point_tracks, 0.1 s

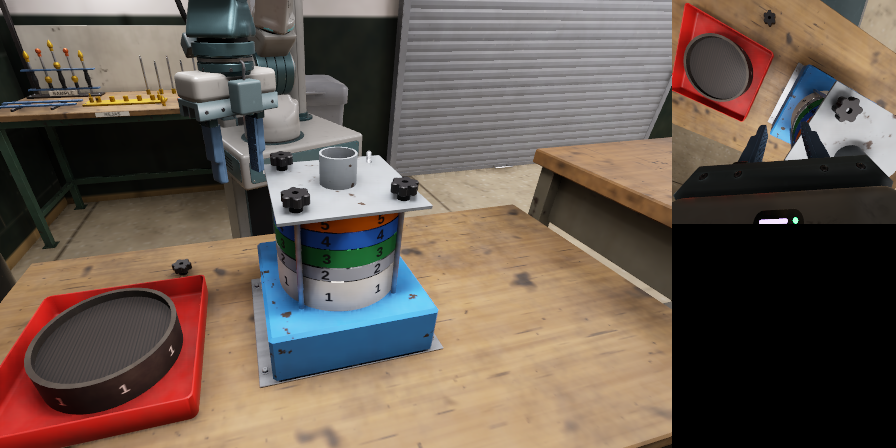R -130 -76 484, -1 87 49, 68 -35 64, 47. Base. Camera 461, 1 -87 -50
0: (225.7, 69.9, 0.425)
1: (215.9, 172.8, 0.463)
2: (258.5, 160.2, 0.506)
base: (0.000, 0.000, 0.000)

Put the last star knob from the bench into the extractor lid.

0: (201.6, 88.2, 0.465)
1: (199.8, 183.3, 0.498)
2: (230.3, 167.3, 0.552)
base: (0.000, 0.000, -0.001)
